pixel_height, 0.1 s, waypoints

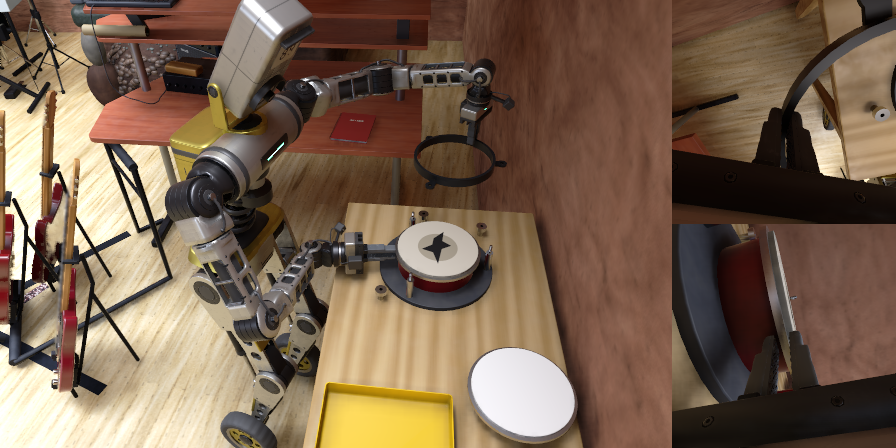R 112 994 1016, 100 0 1, 0 -100 0, 13. L 374 871 1360, 0 100 0, -61 0 -79, 7. Base. Camera 1060, -2 66 75, 100 3 0

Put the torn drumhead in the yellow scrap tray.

R392251067500499500500 L471138190500499500493 B500500500
